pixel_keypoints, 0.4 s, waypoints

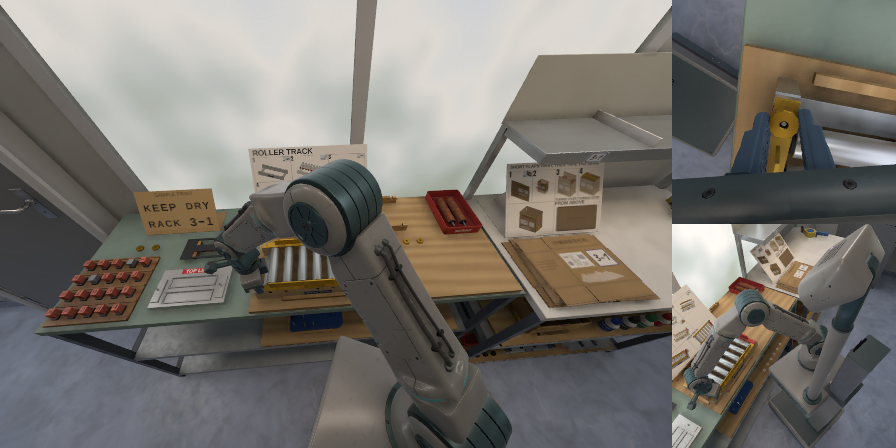R -238 191 695, 0 67 74, -35 -69 63, 23. Base. Head 18 48. Camera 734, 0 -67 -74

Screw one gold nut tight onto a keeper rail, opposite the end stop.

R412559499426601494420578504
